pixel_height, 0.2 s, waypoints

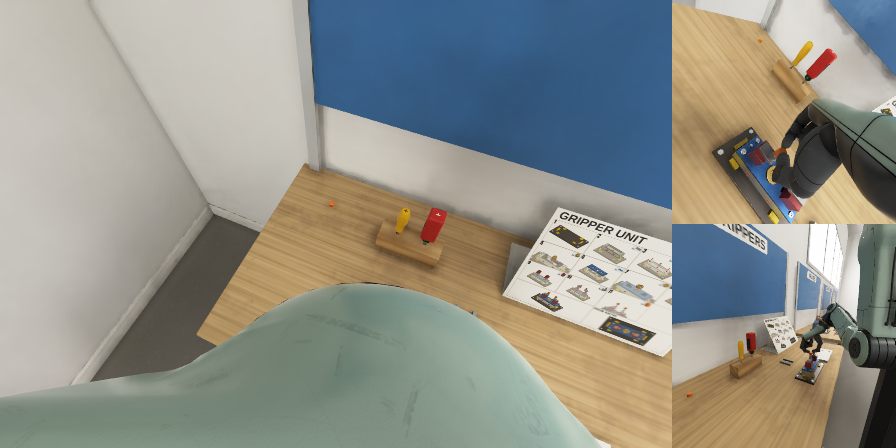R 236 806 94, 2 100 -8, 7 8 99, 3, tips 22 39 129, 24 68 131, 8 54 76, -14 51 67. Base. Camera 942, 0 86 51, 100 0 0

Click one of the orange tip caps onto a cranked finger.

R439369128500500499498t500508496i501494496m500500500r500499501 B500500500
